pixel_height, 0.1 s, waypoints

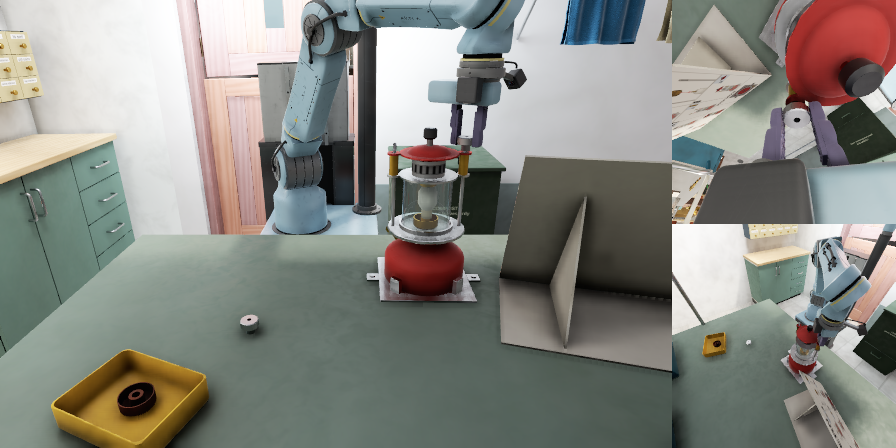R 215 146 685, -1 100 -1, -75 0 67, 25. Base. Camera 405, -1 39 92, 100 3 0

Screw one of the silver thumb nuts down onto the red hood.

R469138260499576498492 B500500500
